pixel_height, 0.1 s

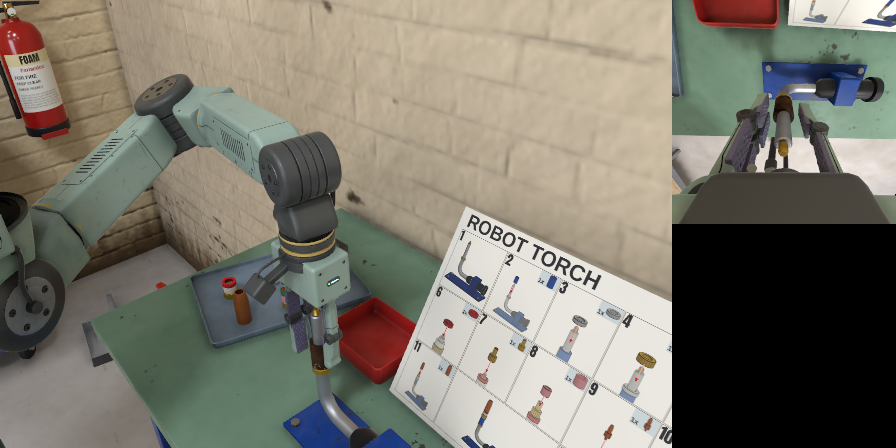R -55 507 556, 0 100 0, 64 0 -77, 38. Base. Camera 673, -3 51 86, 100 7 0

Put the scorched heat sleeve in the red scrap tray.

R318342167500500500475 B500500500
